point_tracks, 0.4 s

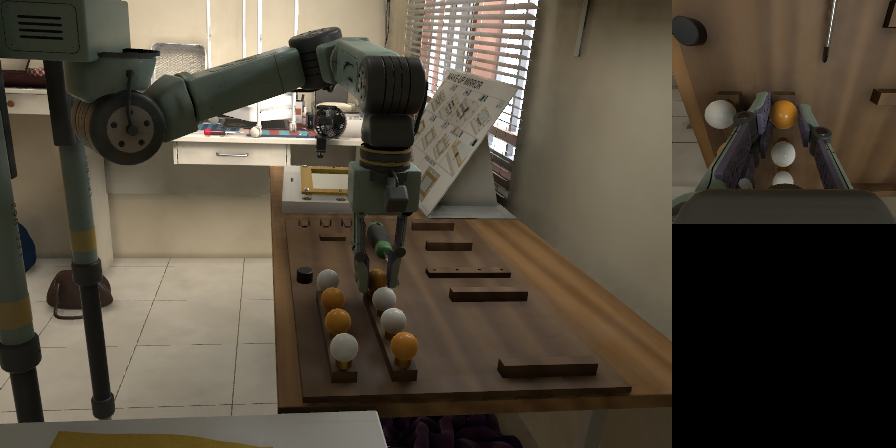R 55 66 764, -4 94 33, 99 0 13, 27. Base. Camera 366, 5 -94 -33
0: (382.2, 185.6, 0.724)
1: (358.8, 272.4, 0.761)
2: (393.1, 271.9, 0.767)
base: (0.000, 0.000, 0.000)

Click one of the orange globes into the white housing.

0: (380.0, 135.8, 0.731)
1: (366.5, 224.3, 0.769)
2: (381.4, 224.2, 0.772)
